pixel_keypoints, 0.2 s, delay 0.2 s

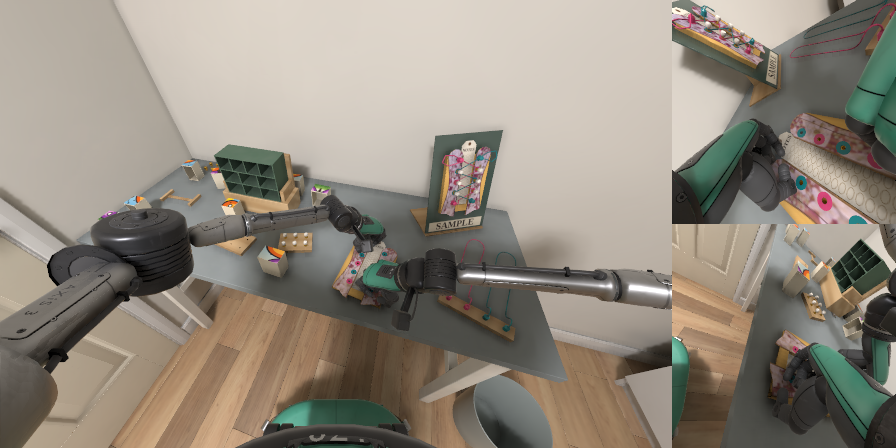R 97 185 559, 7 70 71, -80 -40 46, 4, tips 17 33 106, 18 60 107, 7 43 73, -10 40 65, -21 39 59. L 99 72 676, 1 66 75, -87 37 -33, 5, tips 18 -32 101, 18 -61 108, 6 -43 74, -10 -40 66, -21 -39 59. Base. Head 0 41. Camera 538, 0 -70 -72

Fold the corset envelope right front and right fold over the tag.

R540568509541612507529601512t500499500i499503502m500500501r500500500l500500500 L534503527526544522535537525t502502503i500500500m500500500r500500500l499500500 B500500500
